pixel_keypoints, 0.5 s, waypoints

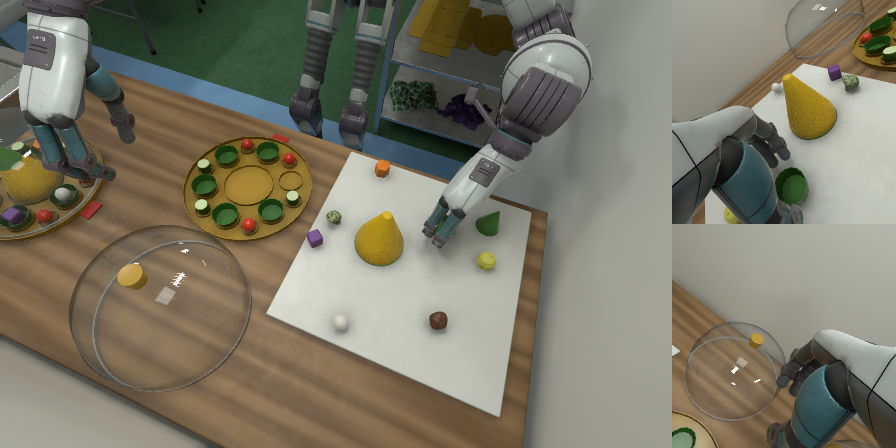R -326 -108 498, -3 50 87, -27 83 -49, 48, tips 21 24 153, 34 92 155, 9 92 154. L 217 -9 675, -3 49 87, 60 -69 41, 62, tips 21 -17 153, 34 -99 154, 9 -99 155. Base. Camera 624, 3 -50 -87

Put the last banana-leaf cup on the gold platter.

R220281500290362502261415498t500500500i500500499m500500500 L628446521614481513599514523t500493500i500510500m500511500 B500500500
